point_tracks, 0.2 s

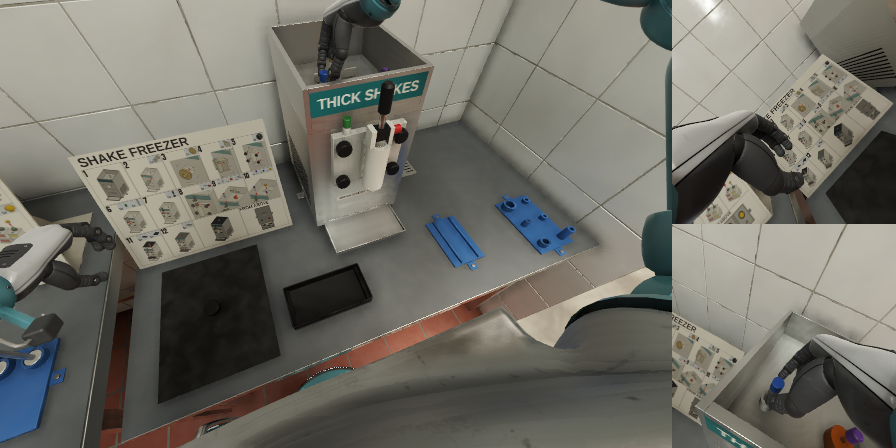R -19 -281 467, -32 64 70, -36 -77 53, 15, tips 15 26 124, 15 68 126, 6 44 70. L -392 61 414, -6 29 96, 17 95 -28, 36, tips 16 -21 124, 24 -72 125, 6 -72 125. Base. Camera 1343, 0 -57 -82
0: (348.0, -9.2, 0.383)
1: (328.1, 77.5, 0.458)
2: (321.9, 69.2, 0.476)
3: (0.015, 0.026, 0.124)
4: (0.015, 0.068, 0.126)
5: (0.006, 0.044, 0.070)
10: (14.5, 244.5, 0.299)
11: (97.7, 276.3, 0.406)
12: (100.7, 243.3, 0.421)
13: (0.016, -0.021, 0.124)
14: (0.024, -0.072, 0.125)
15: (0.006, -0.072, 0.125)
base: (0.000, 0.000, 0.000)

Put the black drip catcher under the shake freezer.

0: (348.7, -11.9, 0.380)
1: (328.6, 75.8, 0.455)
2: (322.4, 67.5, 0.473)
5: (0.006, 0.045, 0.071)
10: (14.4, 244.6, 0.299)
11: (97.7, 276.4, 0.406)
12: (100.6, 243.4, 0.421)
